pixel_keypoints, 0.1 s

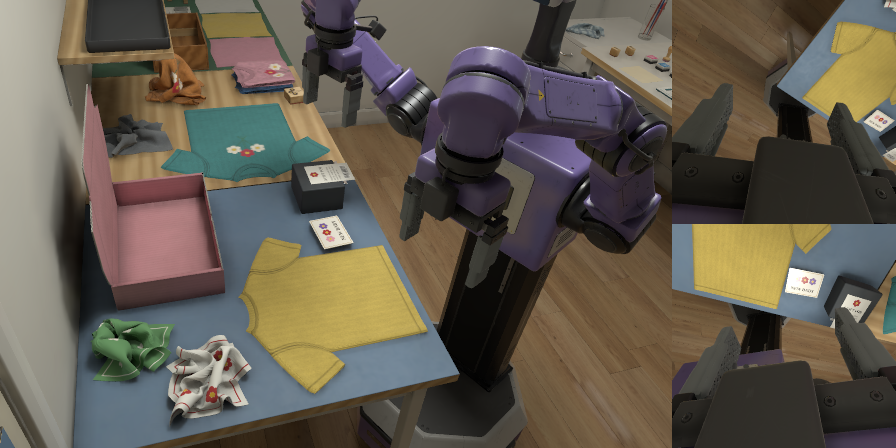R -12 -213 1027, -7 76 64, -68 -51 53, 94. L 130 32 686, -7 76 64, -68 -51 53, 94. Base. Camera 896, 7 -76 -64

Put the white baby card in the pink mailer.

R498230500514344500472307500 L627416500571501500643576500 B500500431
